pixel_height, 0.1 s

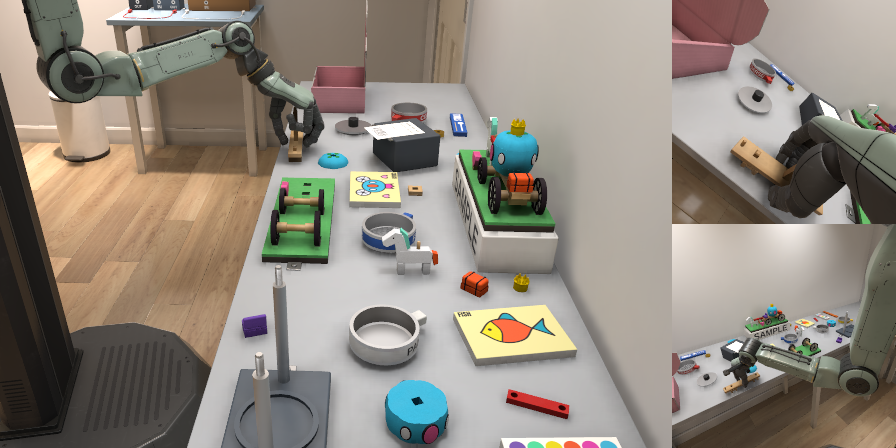R -93 528 1351, 0 100 0, 100 0 2, 34, tips 20 30 148, 31 82 150, 8 83 150, -13 49 80. Base. Camera 558, 0 49 87, 100 0 0

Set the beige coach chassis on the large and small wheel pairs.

R295137029500500500493t500503500i500495500m500496500r500500500 B500500500
